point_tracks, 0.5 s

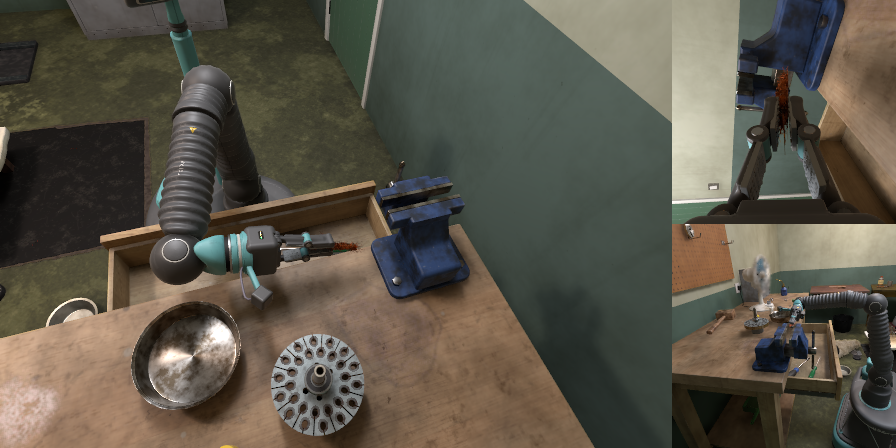R -21 37 600, 95 -7 32, -16 75 64, 8. Camera 1480, 7 -55 -83
0: (253.1, 250.8, 0.562)
1: (324.2, 238.5, 0.591)
2: (322.1, 249.8, 0.609)

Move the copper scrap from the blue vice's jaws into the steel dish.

0: (186.2, 266.9, 0.506)
1: (268.3, 268.5, 0.546)
2: (265.7, 279.4, 0.553)
